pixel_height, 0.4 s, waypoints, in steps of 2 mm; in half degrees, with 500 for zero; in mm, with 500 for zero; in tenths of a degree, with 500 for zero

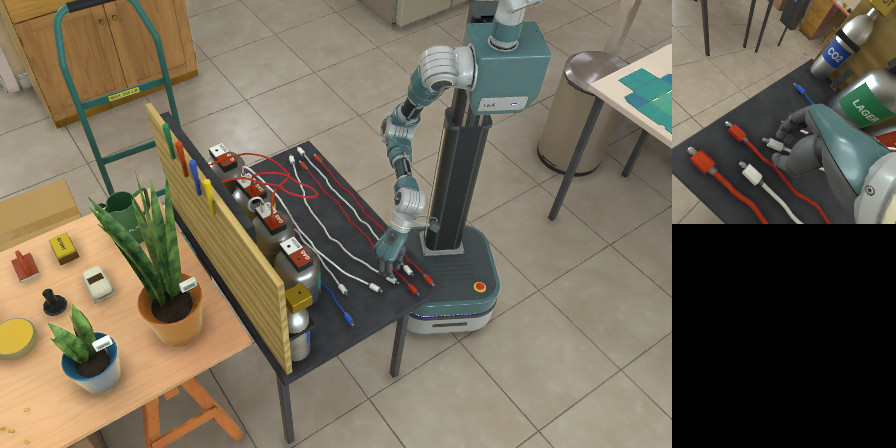R 186 1591 1141, 10 99 -7, -65 1 -76, 22, tips 15 28 125, 24 65 125, 6 65 126, -10 40 66, -21 39 59. Base. Camera 2334, 1 77 64, 100 -1 0

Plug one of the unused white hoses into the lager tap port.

R390275362499502501501t500500500i499500500m500500500r500500500l500500500 B500500500
